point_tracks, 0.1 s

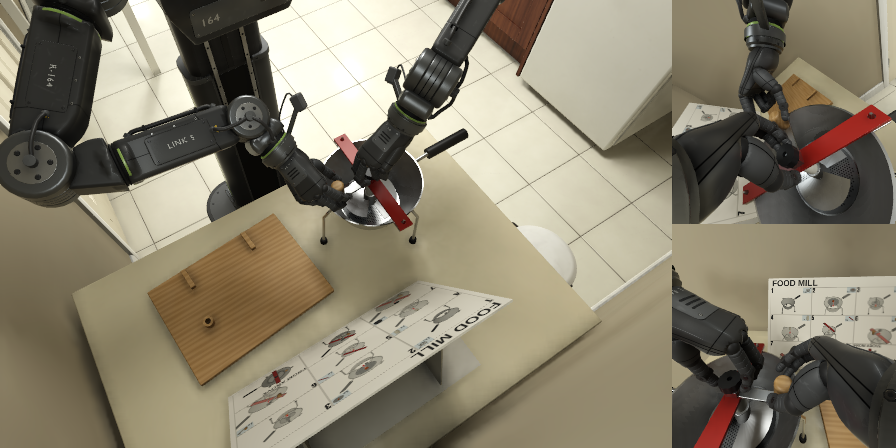R 8 -63 798, 64 16 75, 32 84 -45, 28, tips 12 19 104, 20 60 106, 5 60 105, -9 34 55, -18 33 50. L 68 -94 818, 4 46 89, 79 -55 25, 30, tips 11 -18 105, 20 -61 106, 5 -60 106, -9 -35 47, -18 -35 43. Base. Camera 857, -1 -47 -88
0: (291.1, 170.4, 0.708)
1: (335.1, 176.6, 0.809)
2: (343.8, 198.4, 0.788)
3: (0.012, 0.019, 0.104)
4: (0.020, 0.060, 0.106)
5: (0.005, 0.060, 0.105)
6: (-0.009, 0.034, 0.055)
7: (-0.018, 0.033, 0.050)
10: (375.1, 128.5, 0.712)
11: (382.9, 164.0, 0.825)
12: (361.7, 178.4, 0.812)
13: (0.011, -0.018, 0.105)
14: (0.020, -0.061, 0.106)
15: (0.005, -0.060, 0.106)
16: (-0.009, -0.035, 0.047)
17: (-0.018, -0.035, 0.043)
base: (0.000, 0.000, 0.000)

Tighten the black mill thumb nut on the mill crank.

0: (290.9, 170.6, 0.708)
1: (335.0, 176.9, 0.809)
2: (343.6, 198.6, 0.787)
10: (375.3, 127.5, 0.711)
11: (375.9, 160.0, 0.828)
12: (366.2, 181.4, 0.806)
13: (0.012, -0.018, 0.105)
14: (0.020, -0.060, 0.105)
15: (0.005, -0.059, 0.106)
base: (0.000, 0.000, 0.001)
